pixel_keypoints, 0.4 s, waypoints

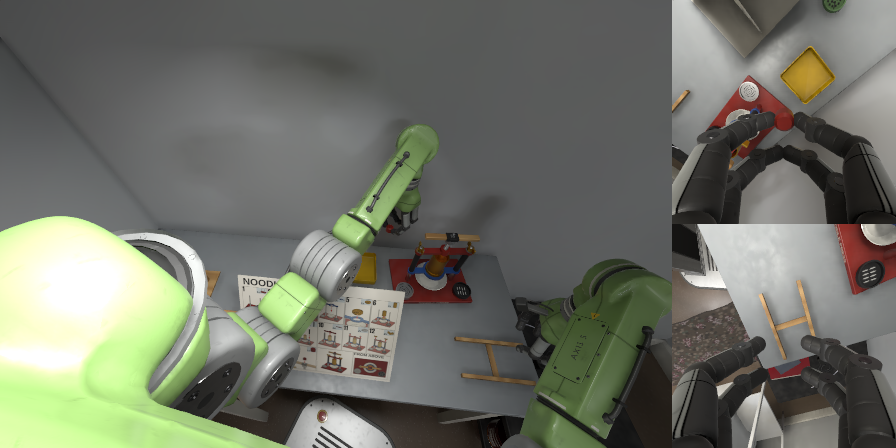R 437 261 585, 0 64 77, 39 -71 59, 34, tips 18 -25 147, 18 25 147, -18 26 147, -18 -25 147. L 163 -1 727, -1 64 77, -65 -58 49, 14, tips 19 15 146, 18 -15 146, -18 -6 143, -18 6 143. Base. Head 28 50. Camera 856, 0 -64 -77

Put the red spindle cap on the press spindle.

R728643500692687504691656497t500501500i500500500m500500500r500500500 L628444448608490452612498458t500488495i500517493m500506498r500494497 B500500500 E499500
